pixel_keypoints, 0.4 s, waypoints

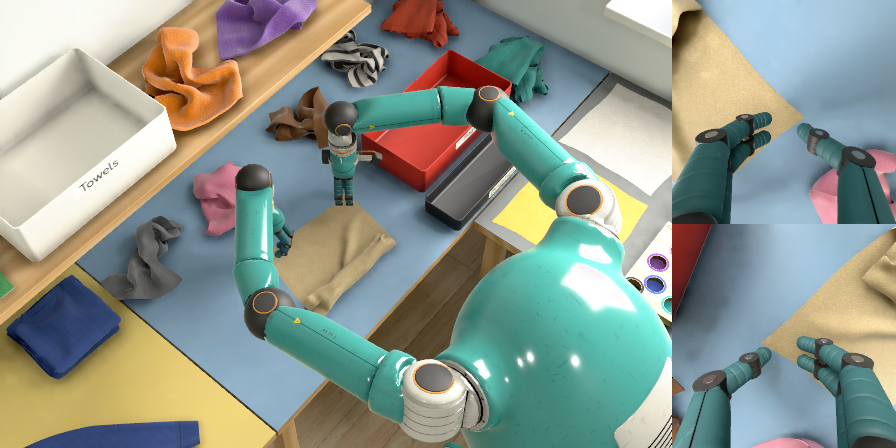R 20 -74 1969, 4 61 79, -4 79 -61, 28, tips 0 -23 145, 12 22 146, -12 22 147. L -146 50 1889, 6 56 82, -99 -6 12, 28, tips 0 23 145, 12 -21 147, -12 -22 147. Base. Camera 1614, -4 -57 -82

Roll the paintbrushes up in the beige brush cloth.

R507408509508448508508469510t500500500i500500500m500500500 L426494510421539509445542509t500499500i500500500m500500500 B500500500
